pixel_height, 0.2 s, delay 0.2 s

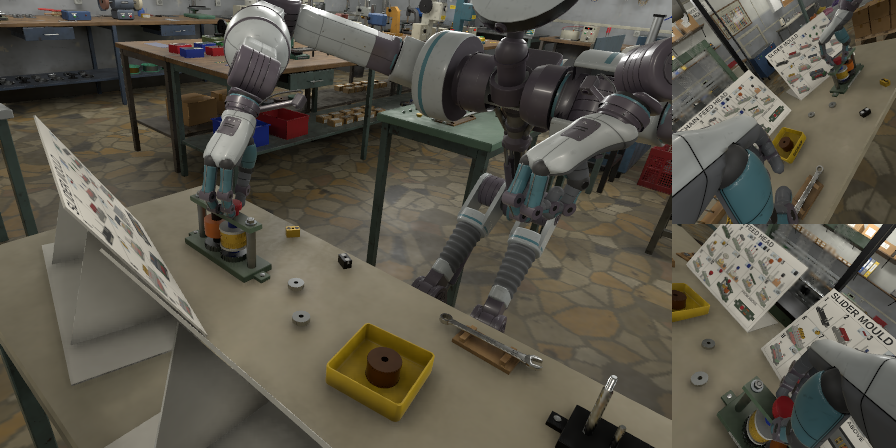R -171 384 782, -1 100 -1, -37 -1 -93, 23, tips 21 34 152, 31 80 154, 6 76 154. L 325 299 610, 0 100 -1, 92 0 38, 10, tips 24 -37 133, 26 -80 135, 9 -54 93. Base. Camera 514, 3 47 88, 100 -7 0

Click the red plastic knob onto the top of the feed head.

R231201132501500499485t503528491i498482494m500492497 L536221214500500500501t500501500i500500500m500500500 B500500500
